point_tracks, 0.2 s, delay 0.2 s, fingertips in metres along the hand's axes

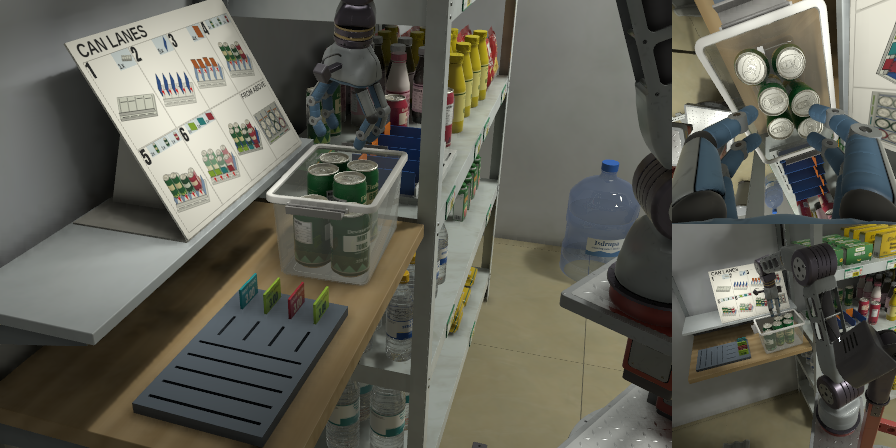R 17 -153 1161, -6 83 55, -83 -35 43, 56, tips 19 -36 146, 18 36 147, -18 36 147, -18 -36 146. Base. Camera 600, -1 -90 -44
0: (350.5, 59.8, 1.095)
1: (364.7, 136.6, 1.145)
2: (326.0, 123.3, 1.177)
3 thumb: (0.019, -0.036, 0.146)
4 index: (0.018, 0.036, 0.147)
5 middle: (-0.018, 0.036, 0.147)
6 ring: (-0.018, -0.036, 0.146)
base: (0.000, 0.000, 0.000)

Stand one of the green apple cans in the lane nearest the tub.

0: (348.6, 68.5, 1.100)
1: (352.5, 148.7, 1.132)
2: (341.6, 129.5, 1.195)
6 ring: (-0.018, -0.037, 0.146)
